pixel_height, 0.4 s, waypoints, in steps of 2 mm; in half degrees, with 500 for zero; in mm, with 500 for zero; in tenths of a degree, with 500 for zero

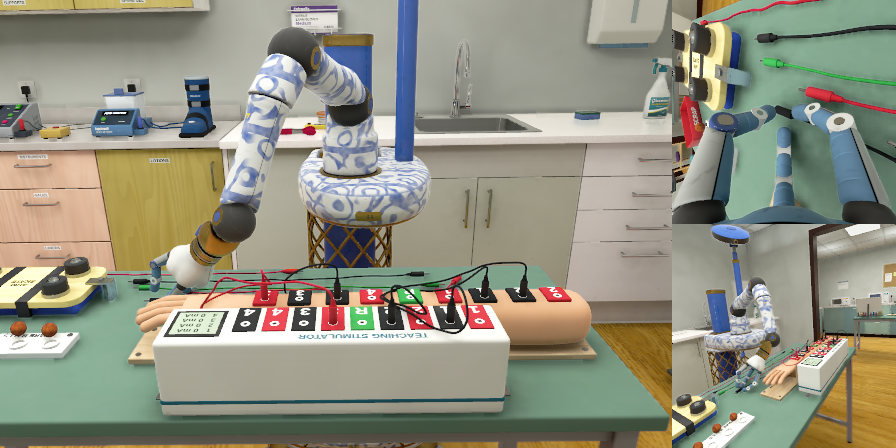R -350 474 918, -67 69 27, 64 72 -26, 24, tips 0 -20 147, 17 10 147, -17 10 147. Base. Camera 1297, -1 34 94, 100 2 0

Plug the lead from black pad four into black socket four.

R163297407500500500499m500500500 B500500500
